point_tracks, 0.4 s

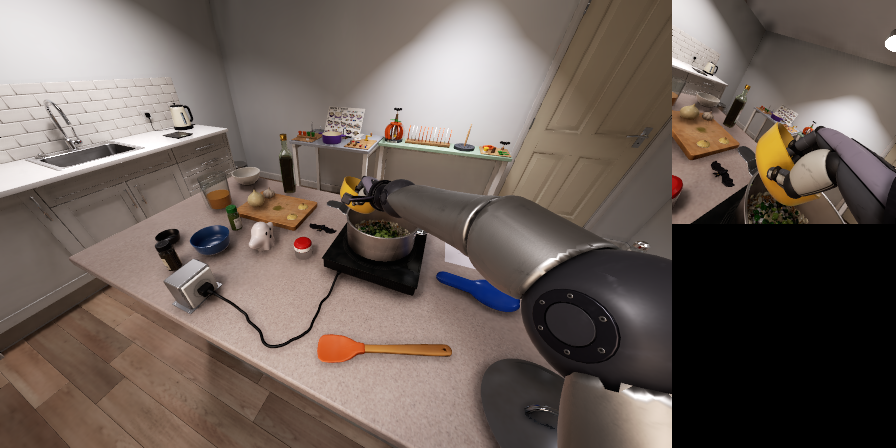R 52 -62 595, -36 41 84, 12 -87 48, 0, tips 15 33 103, 18 45 105, 4 39 103, -10 38 102. Base. Head 23 35. Camera 1466, 0 -81 -58
0: (378.6, 172.9, 0.494)
1: (354.4, 202.9, 0.590)
2: (355.0, 196.8, 0.599)
3: (0.015, 0.033, 0.103)
4: (0.018, 0.045, 0.105)
5: (0.004, 0.039, 0.103)
6: (-0.010, 0.038, 0.102)
base: (0.000, 0.000, 0.000)
head: (0.406, 0.618)

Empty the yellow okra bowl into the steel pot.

0: (392.1, 176.7, 0.509)
1: (356.3, 200.7, 0.592)
2: (358.0, 195.4, 0.604)
3: (0.013, 0.068, 0.081)
4: (0.016, 0.020, 0.091)
5: (0.005, 0.029, 0.097)
6: (-0.009, 0.035, 0.099)
head: (0.404, 0.618)
